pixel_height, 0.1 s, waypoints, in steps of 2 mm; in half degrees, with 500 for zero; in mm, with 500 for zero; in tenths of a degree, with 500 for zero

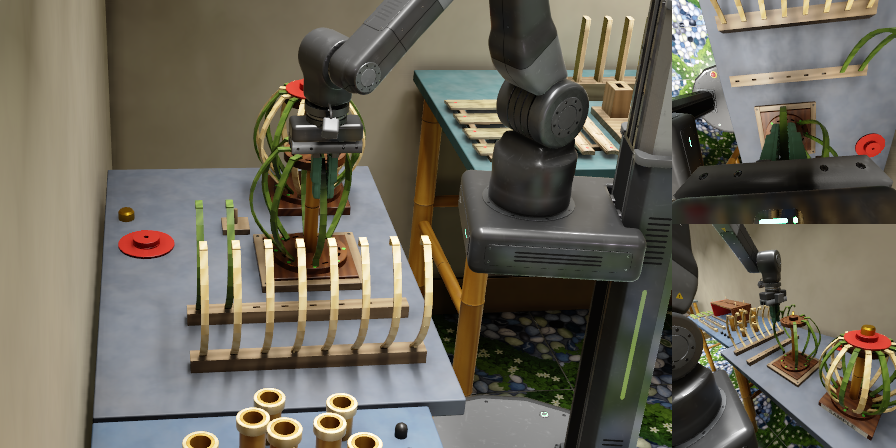R 22 783 1615, 1 100 1, -99 1 -16, 10. Base. Camera 1742, 3 46 89, 100 -5 0

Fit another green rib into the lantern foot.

R321187479500500500490 B500500500
